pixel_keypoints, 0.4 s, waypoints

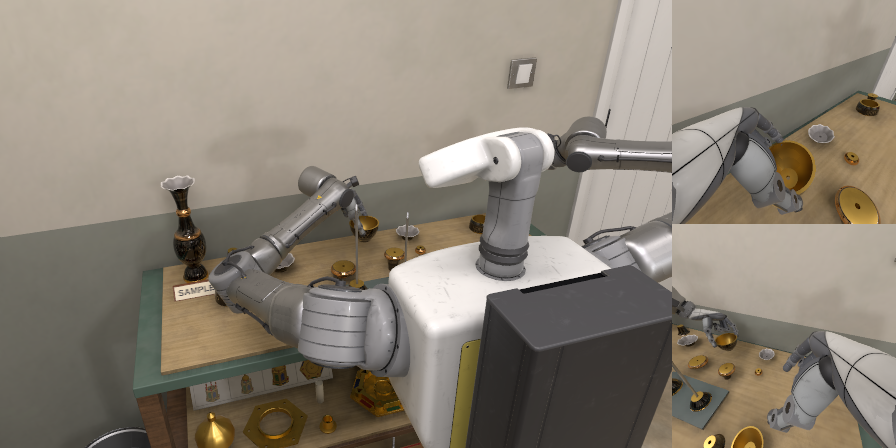R 420 -76 1273, -46 83 31, -27 -46 85, 41, tips 12 11 134, 16 90 135, 7 47 80, -11 43 71. L 79 -5 1443, 52 76 38, -7 49 -87, 53, tips 11 -2 134, 17 -94 136, 7 -48 68, -11 -47 60. Base. Camera 1593, -3 -88 -48

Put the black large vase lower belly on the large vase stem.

R692391500672462497657445502t500500500i500500500m500500500r500500500 L495381404518445409520432403t503461496i502536494m500500500r500501500
